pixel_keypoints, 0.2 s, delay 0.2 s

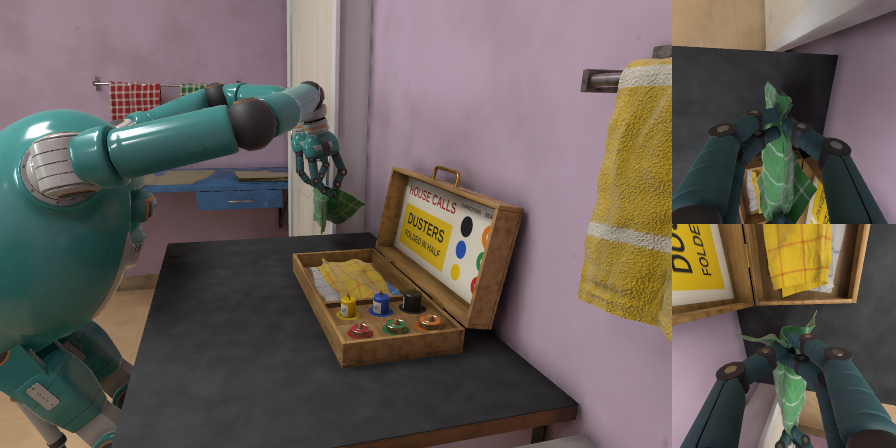R -11 -86 1177, 23 92 31, -94 29 -17, 0, tips 0 -6 146, 12 7 148, -12 0 145. L -56 -127 1355, 23 92 30, 95 -29 16, 0, tips 0 6 146, 12 -12 147, -12 -10 147. Base. Camera 413, 2 -97 -25

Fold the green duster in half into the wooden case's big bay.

R486375462503444463495448463t500507497i500492497m500498499 L472370468487429470478433469t500491496i500506498m500507498 B500500500
